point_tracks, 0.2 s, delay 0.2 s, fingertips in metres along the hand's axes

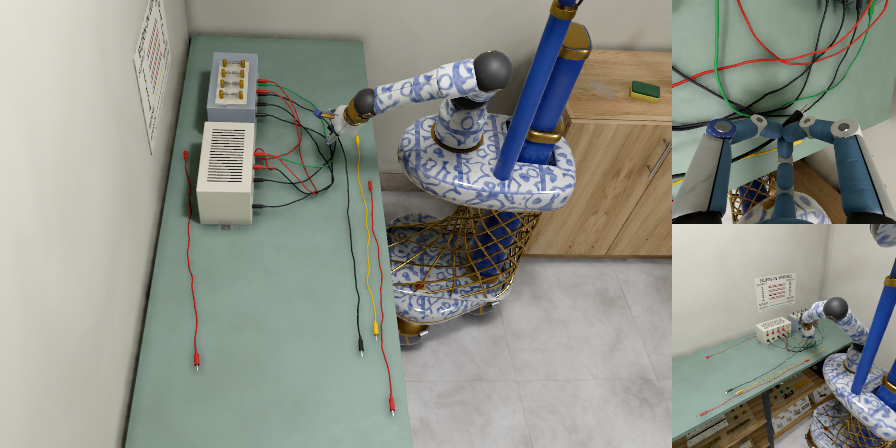R -5 -267 1931, -34 17 92, 53 -78 34, 2, tips 0 -10 133, 7 4 129, -8 6 133. Base. Camera 1397, 7 -65 -76
0: (348.2, 118.3, 1.820)
1: (331.2, 134.1, 1.927)
2: (335.2, 128.6, 1.934)
3 thumb: (0.000, -0.010, 0.133)
4 index: (0.007, 0.004, 0.129)
5 middle: (-0.008, 0.006, 0.133)
base: (0.000, 0.000, 0.000)

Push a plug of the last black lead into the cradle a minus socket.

0: (342.1, 108.4, 1.838)
1: (320.4, 126.6, 1.935)
2: (322.3, 120.9, 1.943)
3 thumb: (0.000, -0.005, 0.130)
4 index: (0.005, 0.003, 0.129)
5 middle: (-0.001, 0.000, 0.128)
